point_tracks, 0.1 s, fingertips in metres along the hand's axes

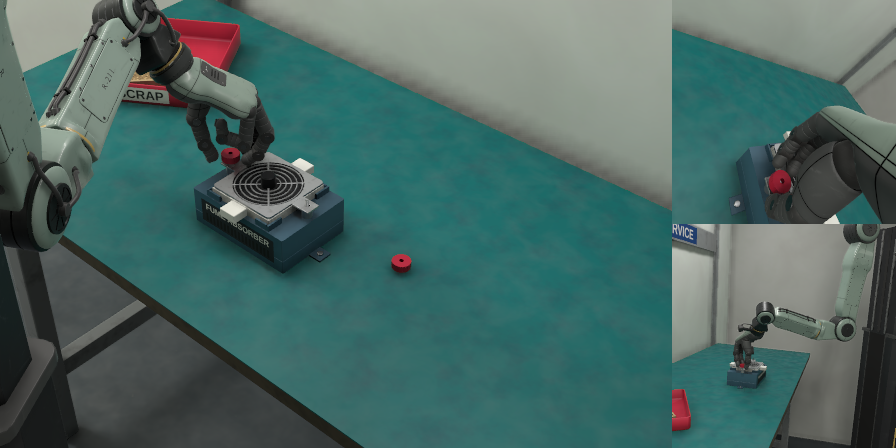R -158 -109 1543, -1 78 63, 100 -2 5, 33, tips 19 31 149, 31 82 150, 8 83 150, -13 50 73. Base. Camera 992, 1 -78 -63
0: (223.9, 79.6, 1.468)
1: (210.6, 150.0, 1.542)
2: (246.2, 149.3, 1.544)
3 thumb: (0.019, 0.031, 0.149)
4 index: (0.031, 0.082, 0.150)
5 middle: (0.008, 0.083, 0.150)
6 ring: (-0.013, 0.050, 0.073)
base: (0.000, 0.000, 0.000)

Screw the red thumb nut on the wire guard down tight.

0: (223.9, 80.2, 1.467)
1: (211.6, 153.5, 1.535)
2: (245.2, 146.4, 1.550)
3 thumb: (0.019, 0.030, 0.149)
5 middle: (0.008, 0.082, 0.150)
6 ring: (-0.013, 0.049, 0.079)
